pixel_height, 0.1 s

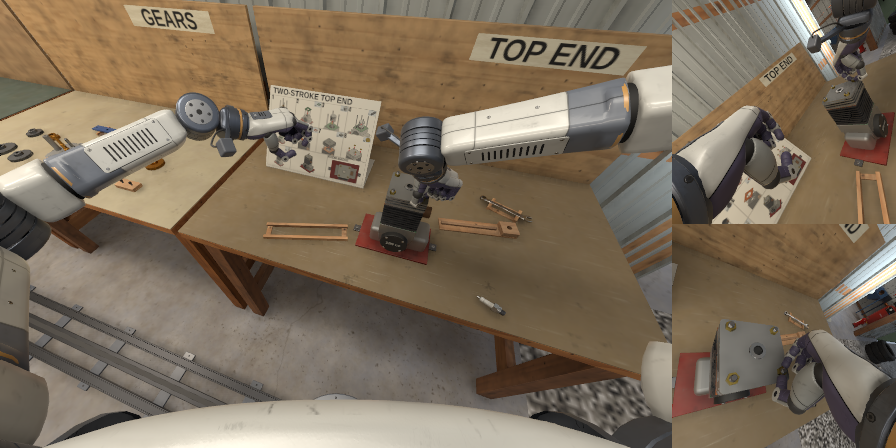R 213 418 417, 0 100 0, 81 0 59, 5, tips 17 30 107, 19 57 108, 6 43 74, -10 40 66, -22 39 60. L -85 340 513, 45 87 22, -77 50 -39, 10, tips 18 -29 106, 18 -65 108, 6 -44 74, -10 -40 66, -21 -39 59. Base. Head 0 50. Camera 632, 0 77 64, 100 0 0

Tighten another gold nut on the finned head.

R423200214500500500495t502515493i502489492m500500497r500500498l501501498 L300150292500500500501t500500500m499500500r500500500l500500500 B500500500 E500500
